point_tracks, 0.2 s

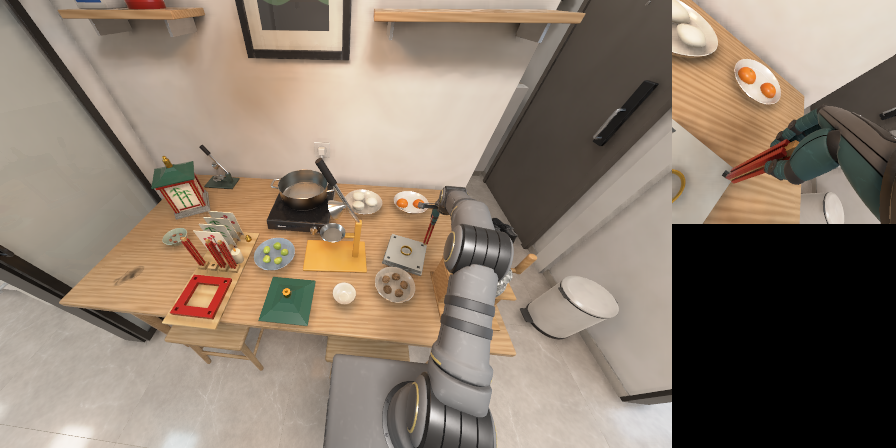R 375 -15 858, 1 71 70, 41 -64 64, 13, tips 13 25 105, 20 50 106, 6 50 106. Base. Head 6 46. Camera 788, 0 -70 -72
0: (443.4, 193.9, 0.774)
1: (432.3, 221.7, 0.848)
2: (433.5, 216.3, 0.869)
3: (0.013, 0.025, 0.105)
4: (0.020, 0.050, 0.106)
5: (0.006, 0.050, 0.106)
base: (0.000, 0.000, 0.000)
head: (0.099, 0.800)

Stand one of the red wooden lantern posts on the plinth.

0: (443.9, 194.1, 0.774)
1: (432.7, 220.7, 0.852)
2: (433.3, 217.3, 0.865)
3: (0.013, 0.040, 0.100)
4: (0.018, 0.040, 0.103)
5: (0.005, 0.045, 0.104)
